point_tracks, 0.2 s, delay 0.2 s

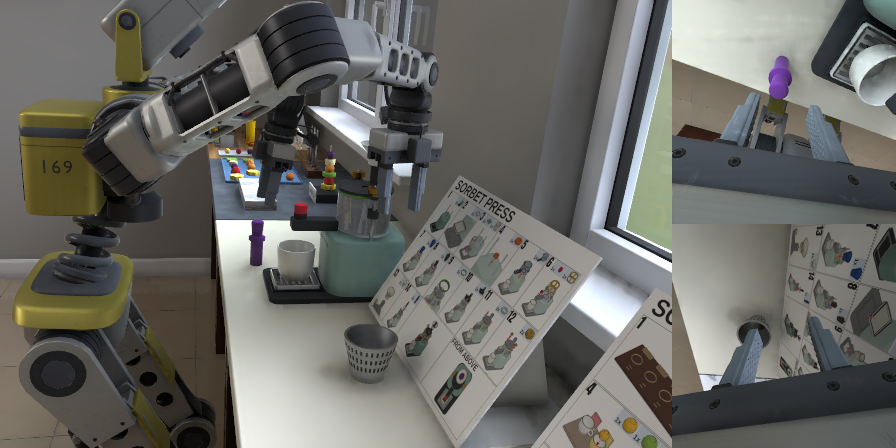R 102 -31 977, -7 95 30, 85 -9 51, 50. L -148 -59 1284, -23 94 23, 38 31 -87, 50. Base. Camera 497, 8 -95 -30
0: (406.3, 129.3, 0.941)
1: (380.3, 205.2, 0.959)
2: (415.3, 201.9, 0.995)
10: (276.9, 139.7, 1.256)
11: (269.9, 199.5, 1.253)
12: (260.7, 190.6, 1.314)
base: (0.000, 0.000, 0.000)

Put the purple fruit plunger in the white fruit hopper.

0: (406.3, 129.4, 0.941)
1: (380.3, 205.3, 0.959)
2: (415.3, 202.0, 0.995)
10: (269.0, 152.6, 1.266)
11: (261.6, 211.9, 1.263)
12: (252.9, 202.5, 1.325)
